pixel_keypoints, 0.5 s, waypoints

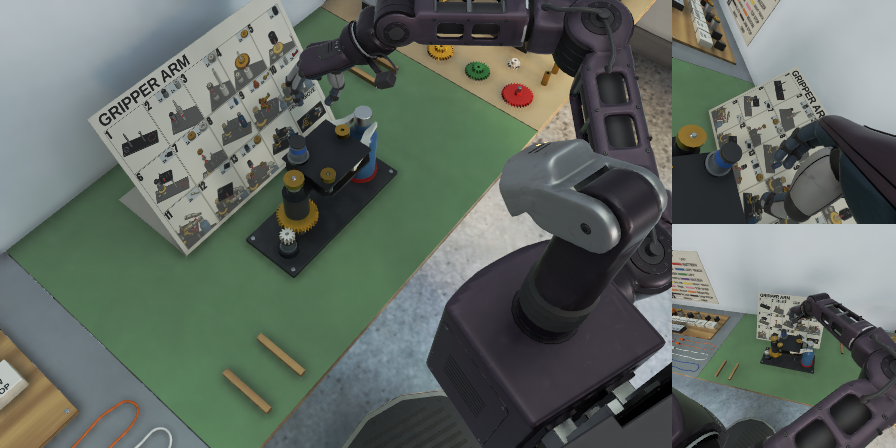R -35 -202 1029, -14 48 86, -99 -10 -10, 33, tips 12 17 104, 20 62 106, 6 62 105, -8 34 55, -17 33 50. Base. Camera 1022, 0 -53 -85

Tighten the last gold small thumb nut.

R506234519520321510490324513t501499500i501500500m500500500r500500500l500500500 B500500500
